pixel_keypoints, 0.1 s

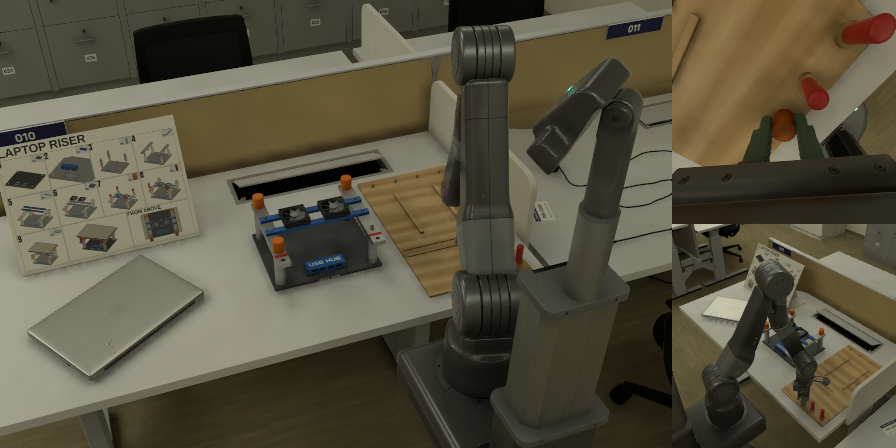R 325 105 1801, 2 79 61, 87 28 -39, 25. Base. Camera 1213, -2 -79 -61

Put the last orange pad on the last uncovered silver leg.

R646497496634557495649564497 B500500500
